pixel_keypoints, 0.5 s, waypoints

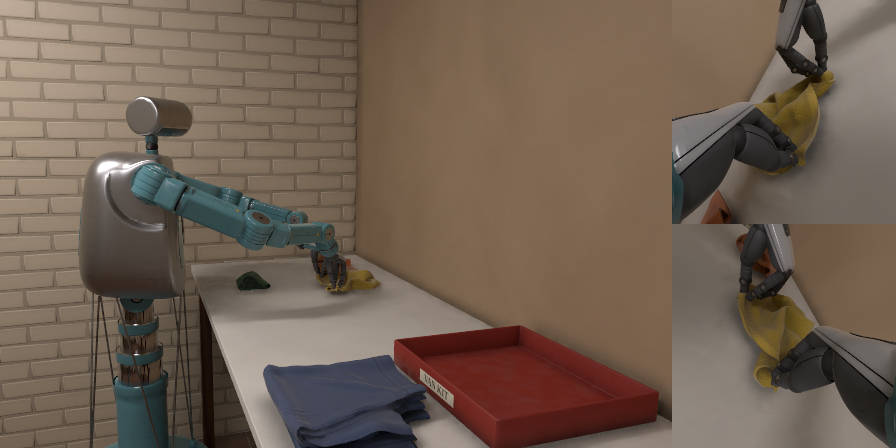R -3 208 1957, -1 99 14, 56 -11 82, 0, tips 15 40 125, 21 47 125, 4 53 125. L -53 185 2112, 0 99 14, -94 -5 33, 0, tips 15 -36 126, 22 -50 126, 5 -50 125. Base. Camera 520, 1 -99 -14

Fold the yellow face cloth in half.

R491509482489562482492560482t504532484i498482491m501489495 L476498493473545494478545493t504465484i497521490m500509495 B500500500
